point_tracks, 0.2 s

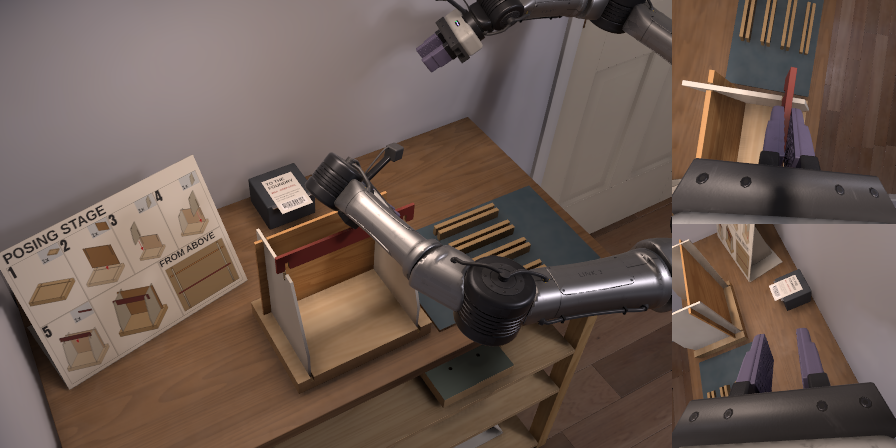R 189 -342 1566, -80 53 29, -23 -71 66, 28. L 92 -13 1380, 55 32 77, 47 64 -60, 5. Base. Camera 1293, -1 -68 -73
0: (476.6, 21.0, 1.532)
1: (430.7, 63.2, 1.550)
2: (423.4, 50.0, 1.582)
10: (350.4, 192.3, 1.287)
11: (389.2, 220.1, 1.373)
12: (382.0, 211.1, 1.388)
base: (0.000, 0.000, 0.000)

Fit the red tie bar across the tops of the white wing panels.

0: (476.6, 21.1, 1.532)
1: (430.7, 63.3, 1.550)
2: (423.3, 50.1, 1.582)
10: (348.7, 196.0, 1.291)
11: (386.7, 222.6, 1.378)
12: (381.1, 215.5, 1.390)
